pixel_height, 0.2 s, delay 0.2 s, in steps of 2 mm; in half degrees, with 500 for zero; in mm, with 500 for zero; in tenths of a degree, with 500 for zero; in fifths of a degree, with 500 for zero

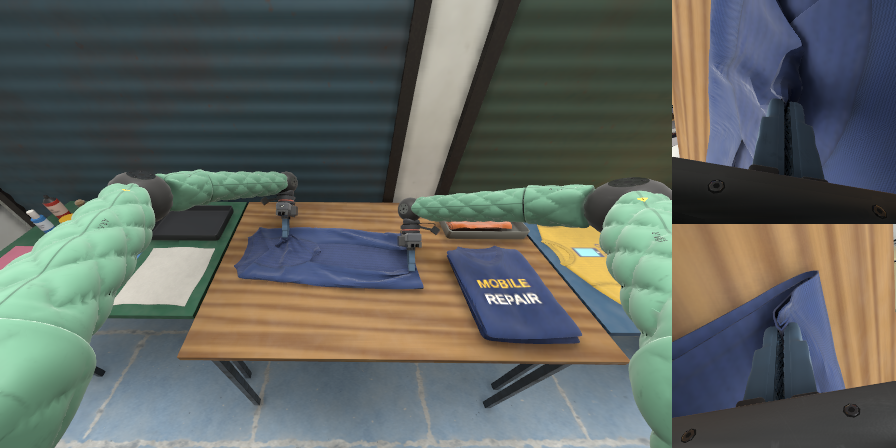R 268 686 531, 0 70 -71, -7 -71 -70, 3. L -200 664 677, -1 70 -71, 8 71 70, 3. Base. Head 0 41. Camera 1517, 0 67 74, 100 0 0

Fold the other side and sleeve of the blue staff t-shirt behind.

R410268412500500500497 L285237416500500499497 B500500500 E500500
